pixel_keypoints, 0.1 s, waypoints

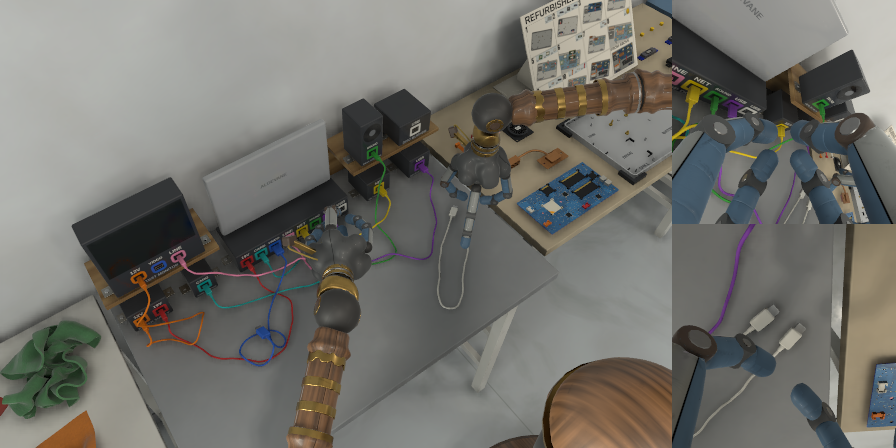R 336 -58 1422, 5 61 79, 96 19 -21, 28, tips 0 -24 163, 145 0 159, 0 23 163, -146 0 158. L 7 -2 1254, 2 -55 83, -26 -81 -53, 25, tips 0 23 179, 22 0 179, 0 -22 179, -22 1 179. Base. Camera 1184, -5 -60 -80

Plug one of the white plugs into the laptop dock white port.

R642414499624460500646466499t500500500i502500499m500500500r500500500 L500546501498480496505507500t500500500i500500500m500500500r500500500 B500501500
